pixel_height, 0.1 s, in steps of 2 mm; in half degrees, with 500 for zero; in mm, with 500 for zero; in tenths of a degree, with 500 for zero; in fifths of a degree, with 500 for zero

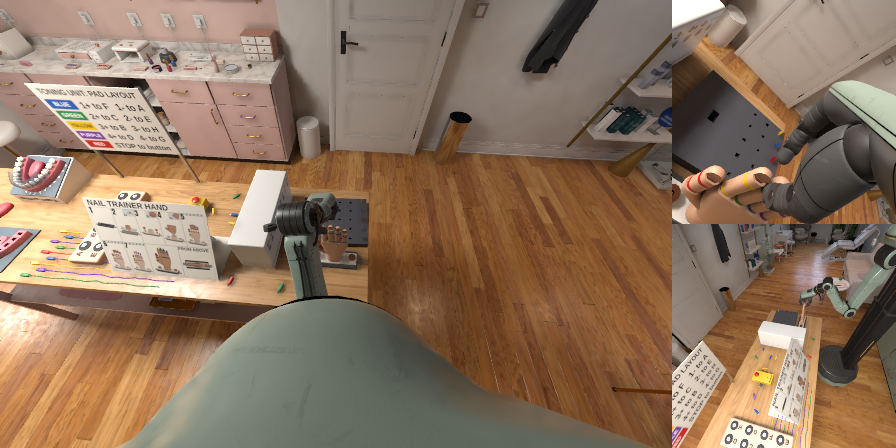R -36 625 438, 22 97 6, 11 -9 99, 12, tips 19 34 149, 21 79 150, 8 52 89, -14 48 79. Base. Head -6 55. Camera 1722, 0 82 57, 100 0 0

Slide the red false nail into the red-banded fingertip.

R328217559500488496493t500504500i500495500m500500500r500500500 B500500500 E499500
